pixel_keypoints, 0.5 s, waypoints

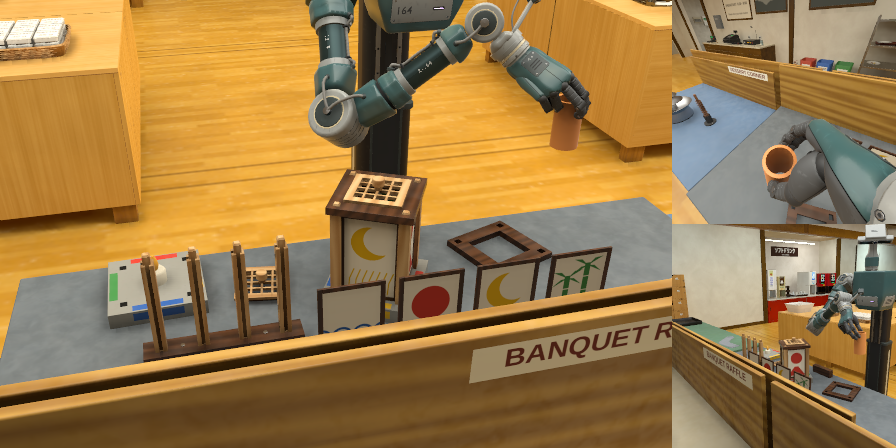R 433 -222 1297, 55 54 64, 47 43 -77, 45, tips 15 16 124, 23 76 125, 6 76 125, -10 42 56, -22 42 51. Base. Camera 800, 0 -86 -51

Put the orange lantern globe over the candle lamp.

R627252425656321415668337418t501513498i499493499m500493498r500499501l500500500 B500500500
